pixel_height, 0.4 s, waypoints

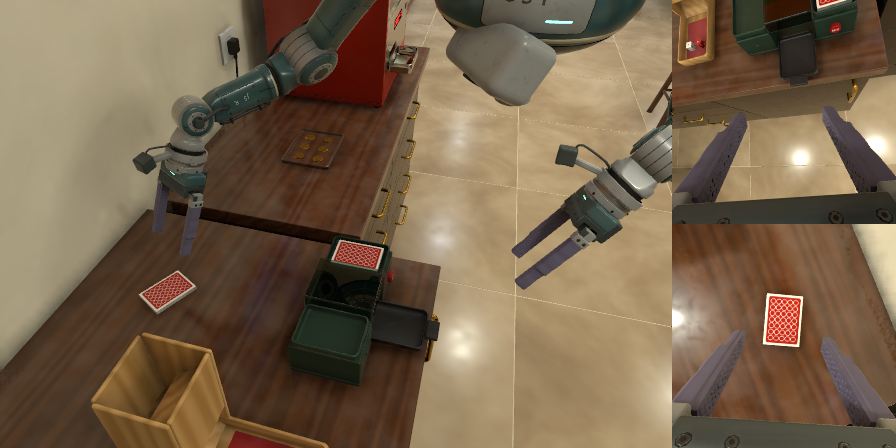R -301 610 666, -28 91 -29, -73 0 69, 80. L 277 528 516, -59 81 -5, 25 25 94, 80. Camera 733, 0 66 75, 100 0 0

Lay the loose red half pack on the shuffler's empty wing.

R178263053500500500500 L512292139
